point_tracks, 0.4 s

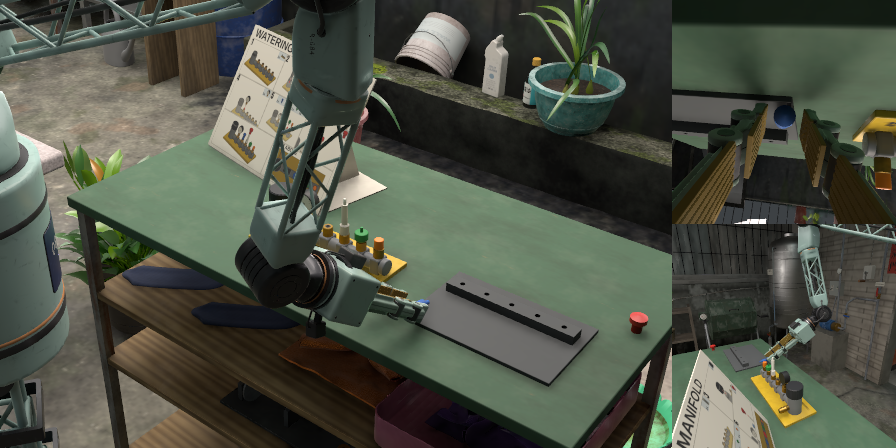R 118 138 1588, 62 22 75, -65 -39 65, 38. Base. Camera 976, 1 -86 -52
0: (361.9, 292.5, 1.497)
1: (415.8, 311.4, 1.569)
2: (391.9, 296.1, 1.607)
base: (0.000, 0.000, 0.000)

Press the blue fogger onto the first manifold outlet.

0: (362.1, 292.0, 1.497)
1: (407.7, 306.3, 1.581)
2: (399.4, 300.9, 1.594)
